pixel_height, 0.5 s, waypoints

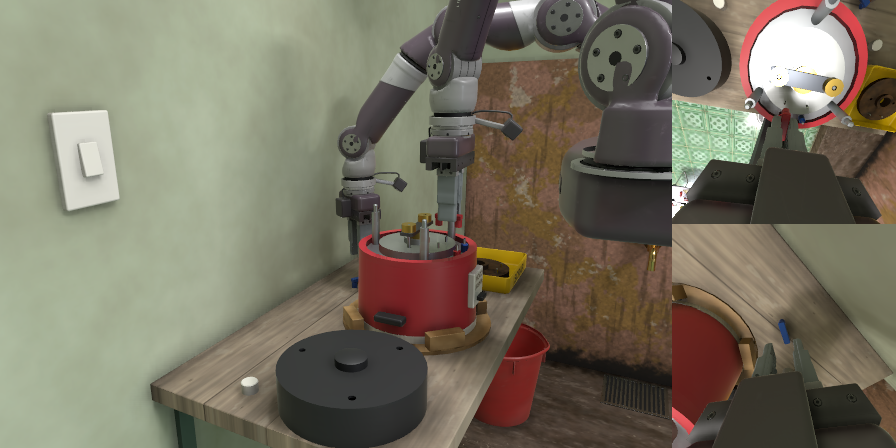R 42 324 1019, 2 100 -1, -41 1 91, 27. L 176 195 802, 0 100 1, 50 -1 87, 10. Base. Camera 402, -1 25 97, 100 3 0

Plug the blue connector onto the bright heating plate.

R360260054500489501500 L449212205500500500490 B500500500
